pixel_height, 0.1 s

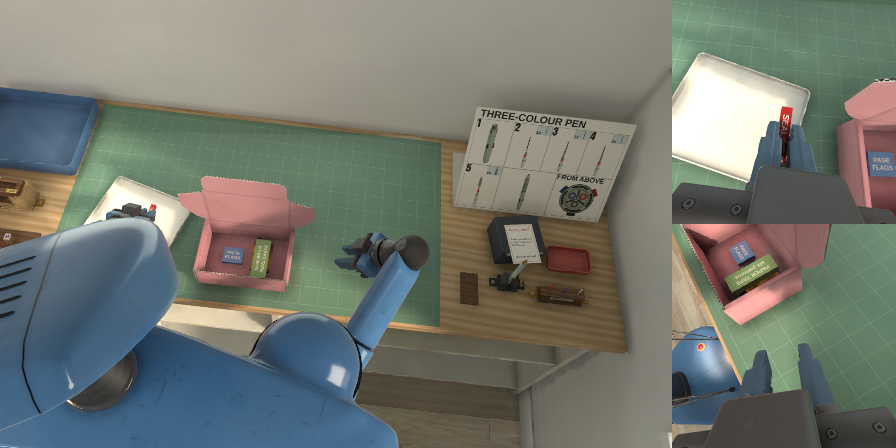R 97 1226 573, -57 77 29, 45 0 89, 30. L -388 1230 673, 13 74 66, 98 0 -20, 11. Base. Camera 1381, 5 88 47, 100 -6 0

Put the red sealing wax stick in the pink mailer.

R344256155 L162229141500496500490 B500500500
